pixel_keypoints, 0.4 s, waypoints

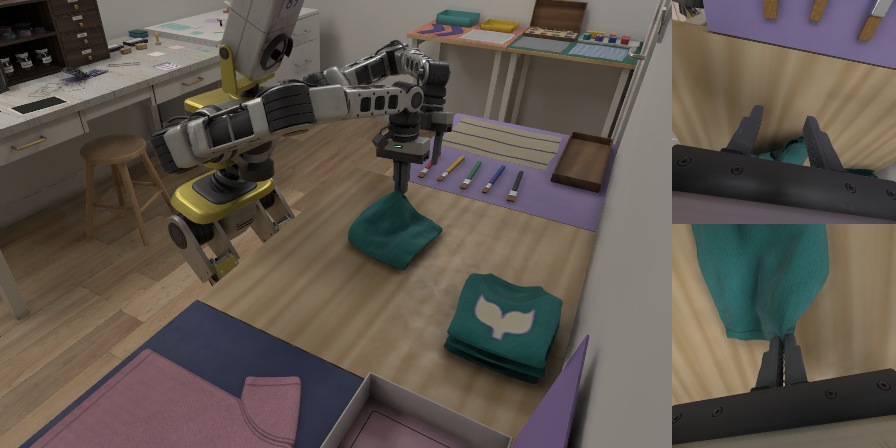R 152 -86 1139, 2 88 47, -86 -22 45, 4. L 225 -168 1252, -8 96 28, 85 21 -48, 48. Base. Camera 660, 1 -83 -56

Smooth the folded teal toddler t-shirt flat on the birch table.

R573367482577443482565440486 L592330500 B500500500
